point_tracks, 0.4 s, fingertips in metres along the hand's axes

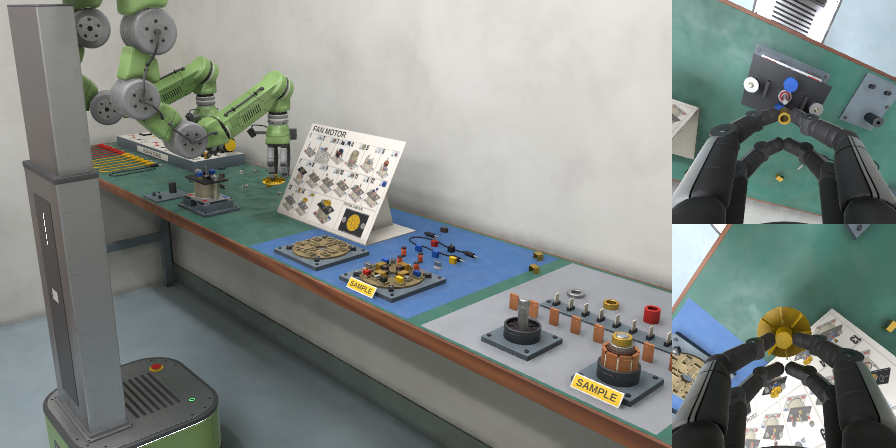R -165 -146 2076, 1 95 31, 7 -31 95, 16, tips 19 -15 146, 18 16 146, -18 8 144, -18 -8 144. L -402 -228 2252, 2 95 30, -85 -14 50, 8, tips 18 12 146, 18 -12 146, -18 -6 144, -18 6 144. Base. Camera 641, -2 -95 -30
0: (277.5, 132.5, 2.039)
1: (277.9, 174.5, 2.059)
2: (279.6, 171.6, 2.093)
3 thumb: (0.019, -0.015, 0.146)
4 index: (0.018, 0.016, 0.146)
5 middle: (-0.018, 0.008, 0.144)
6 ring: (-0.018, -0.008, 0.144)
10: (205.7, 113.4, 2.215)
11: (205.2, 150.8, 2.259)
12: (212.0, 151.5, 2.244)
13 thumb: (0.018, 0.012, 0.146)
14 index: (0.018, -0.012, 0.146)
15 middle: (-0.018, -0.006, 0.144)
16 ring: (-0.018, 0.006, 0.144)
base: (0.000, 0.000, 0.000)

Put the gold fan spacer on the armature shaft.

0: (277.4, 132.5, 2.039)
1: (278.2, 173.9, 2.066)
2: (279.3, 172.2, 2.086)
3 thumb: (0.019, -0.010, 0.144)
4 index: (0.018, 0.009, 0.143)
10: (205.3, 116.2, 2.216)
11: (205.7, 153.6, 2.257)
12: (210.5, 154.2, 2.247)
13 thumb: (0.018, 0.004, 0.143)
14 index: (0.018, 0.000, 0.141)
15 middle: (-0.018, 0.000, 0.141)
16 ring: (-0.018, 0.000, 0.141)
